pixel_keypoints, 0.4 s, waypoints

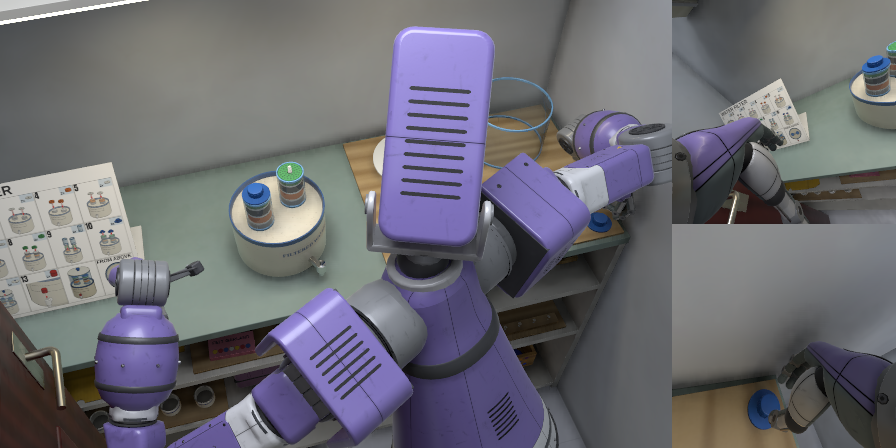R 616 -36 1597, 3 63 77, 87 36 -33, 39, tips 15 20 124, 24 74 125, 7 74 125, -10 40 66. L -326 136 1220, 2 63 78, 60 61 -51, 96, tips 15 13 123, 21 -106 124, 4 -106 125, -13 -107 122. Base. Camera 1307, -3 -63 -78

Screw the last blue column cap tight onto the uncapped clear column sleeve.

R777435516751480515775494515t500500500r500500500 L297555500t500500500i500500500m500500500 B500500500
